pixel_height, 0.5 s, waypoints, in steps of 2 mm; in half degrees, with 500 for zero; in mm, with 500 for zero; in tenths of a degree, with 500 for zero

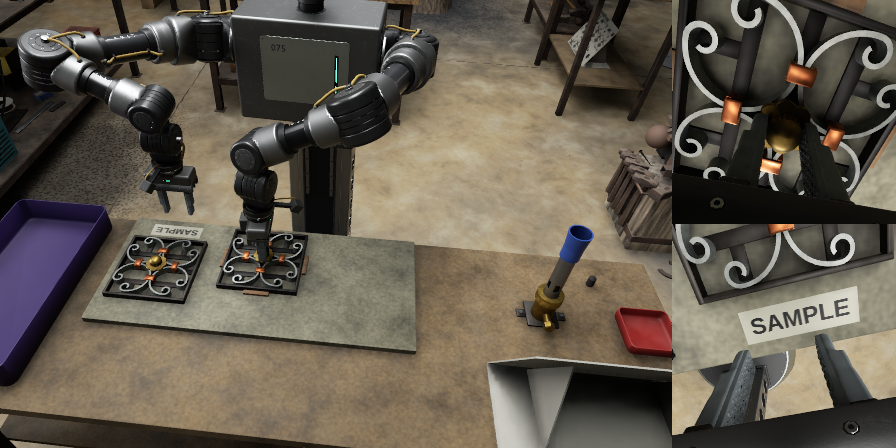R -377 841 946, -1 100 0, -100 -1 10, 51. L -155 879 839, 0 100 0, -3 0 -100, 27. Base. Camera 1798, 2 68 73, 100 -2 0

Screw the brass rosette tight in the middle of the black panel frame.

R178207479 L263250459500635500489
